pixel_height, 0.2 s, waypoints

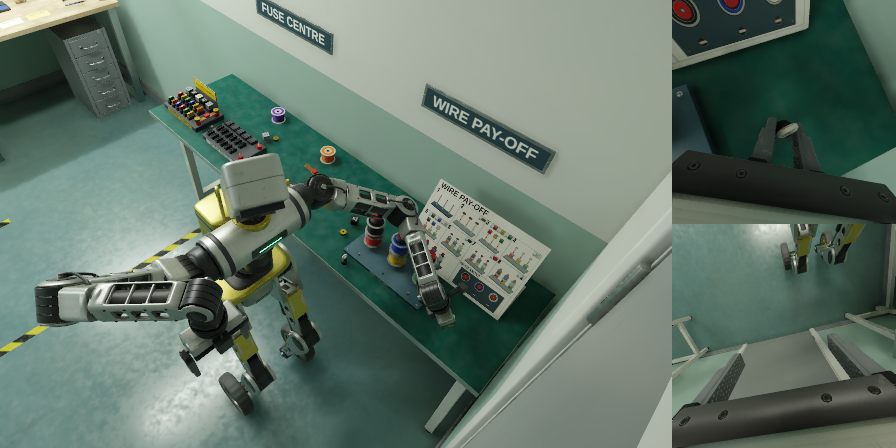R -201 879 383, 0 100 0, 72 0 70, 110. L 423 1267 675, 46 88 8, 18 0 -98, 21. Base. Camera 1315, 3 77 64, 100 -4 0

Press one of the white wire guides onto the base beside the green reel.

R219350437 L422300059501506501479 B500500500
